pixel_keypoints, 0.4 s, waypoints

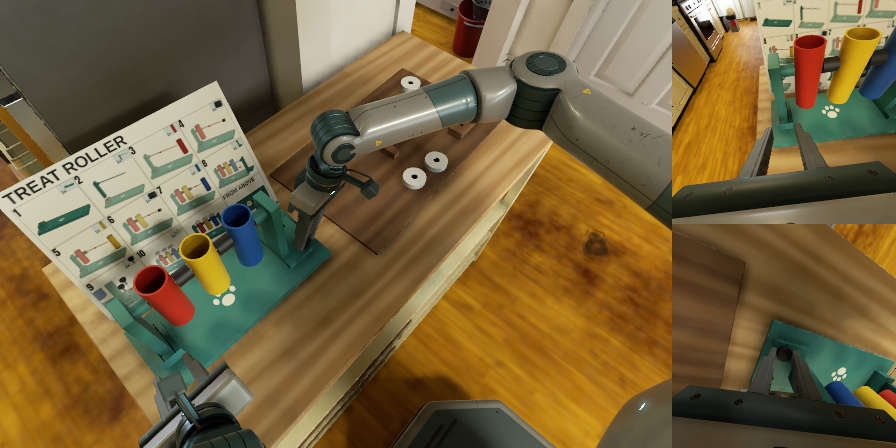R -66 29 817, -26 64 72, -49 56 -67, 28. L -246 230 606, -54 -7 84, 69 -61 39, 40. Base. Camera 1623, 0 -54 -84

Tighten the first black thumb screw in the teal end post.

R480460501478520488458519512 L359776500 B500500500
